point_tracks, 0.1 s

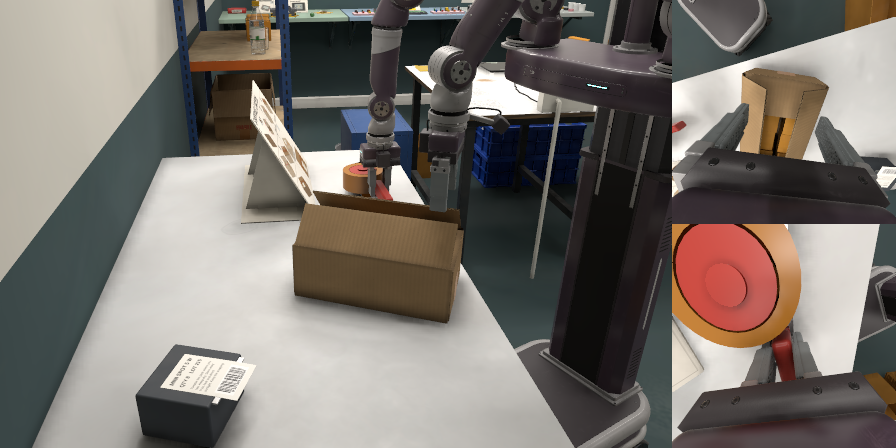R 112 -87 1545, 1 90 43, 99 -8 14, 26. L 195 -56 1079, 1 90 43, -32 41 -85, 94. Base. Camera 1397, -1 -90 -43
0: (379.1, 144.9, 1.493)
1: (369.3, 189.9, 1.541)
2: (386.7, 188.7, 1.548)
10: (446.8, 128.0, 1.027)
11: (436.9, 204.4, 1.030)
12: (447.4, 181.1, 1.128)
base: (0.000, 0.000, 0.000)

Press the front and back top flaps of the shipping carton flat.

0: (379.7, 129.1, 1.462)
1: (374.3, 174.7, 1.515)
2: (382.2, 175.0, 1.513)
10: (448.3, 127.7, 1.026)
11: (438.2, 204.2, 1.030)
12: (448.6, 180.9, 1.127)
